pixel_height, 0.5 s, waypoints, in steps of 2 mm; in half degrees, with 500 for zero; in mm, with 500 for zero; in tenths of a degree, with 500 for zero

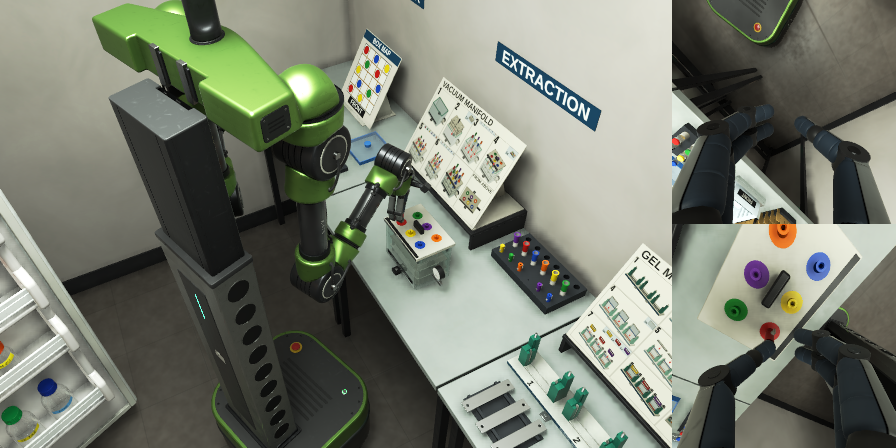R 99 1147 1173, -2 100 -7, -38 -7 -92, 20, tips 0 -18 145, 12 19 146, -12 19 147. L -496 1202 1508, 13 99 -4, -95 14 27, 22, tips 0 20 146, 12 -19 146, -12 -18 146. Base. Camera 2148, -5 71 70, 100 7 0

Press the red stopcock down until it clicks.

R399217490498499500506t500494502i500500500m500500500 L214164473500499500501t500500500i500500500m500500500 B500500500
